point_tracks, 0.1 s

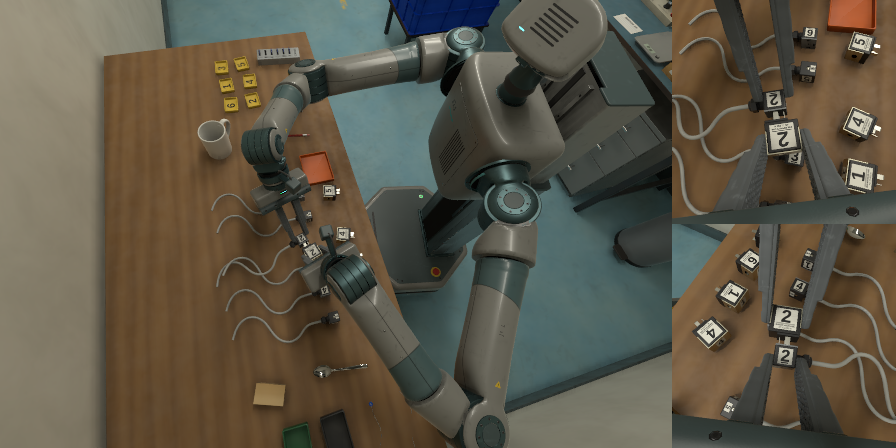R -99 23 800, 20 71 68, -84 48 -26, 27. L -57 80 787, -33 -7 94, 84 -48 25, 40. Camera 1650, 7 -37 -92
0: (282.9, 196.9, 0.718)
1: (305.0, 227.4, 0.806)
2: (289.6, 236.1, 0.794)
10: (327.0, 263.0, 0.674)
11: (322.9, 248.1, 0.795)
12: (303.1, 259.7, 0.780)

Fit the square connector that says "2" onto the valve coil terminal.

0: (283.7, 198.4, 0.717)
1: (301.4, 231.3, 0.801)
2: (294.7, 235.0, 0.796)
10: (326.7, 262.8, 0.674)
11: (316.0, 251.4, 0.789)
12: (309.4, 255.2, 0.784)
